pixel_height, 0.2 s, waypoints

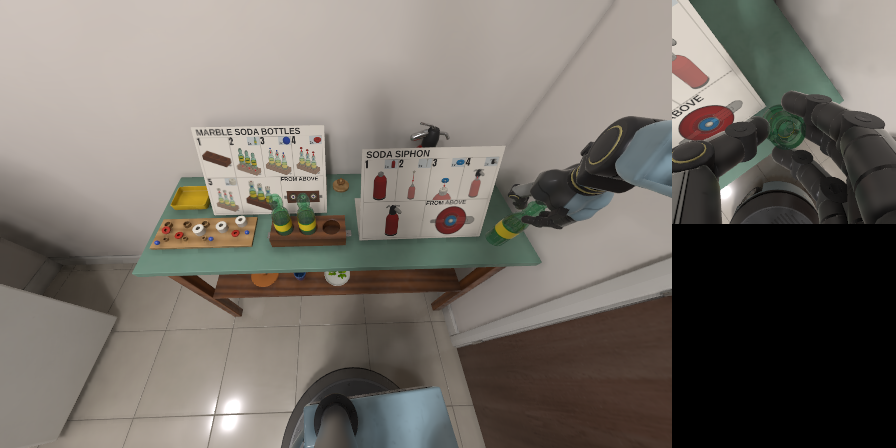R 502 445 353, 29 89 35, 81 -3 -59, 31, tips 0 -26 175, 30 6 177, 0 28 179, -30 -2 175. Base. Head 83 55. Camera 674, 0 82 57, 100 0 0

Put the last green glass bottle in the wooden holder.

R517201248500495500485t500510496i500497499m500487496r500500500 B500500500 E499500
